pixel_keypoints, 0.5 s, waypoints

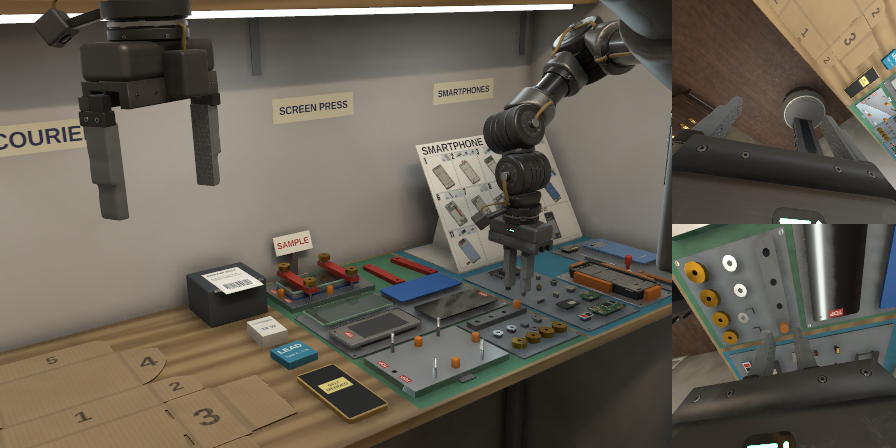R 337 109 1246, 3 96 29, -55 -22 80, 26. L -146 -32 576, 3 96 29, 44 -27 85, 110. Base. Camera 1391, -3 -96 -29

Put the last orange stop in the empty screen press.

R681520510688617510669605509 L314227500 B500500500
